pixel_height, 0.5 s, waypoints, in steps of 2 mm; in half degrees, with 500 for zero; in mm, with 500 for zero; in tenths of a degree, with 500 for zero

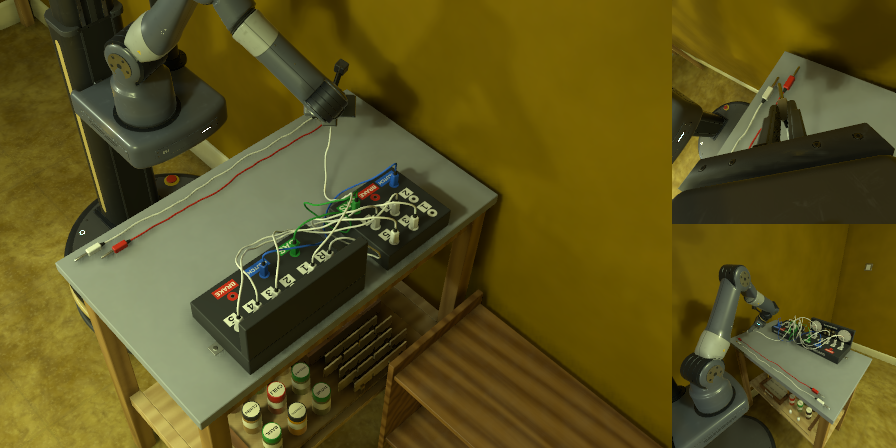R 20 1250 1440, 7 70 71, 100 -4 -6, 13. Base. Camera 2144, 2 75 66, 100 -2 0

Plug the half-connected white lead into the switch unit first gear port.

R345096483460488492487 B500500500
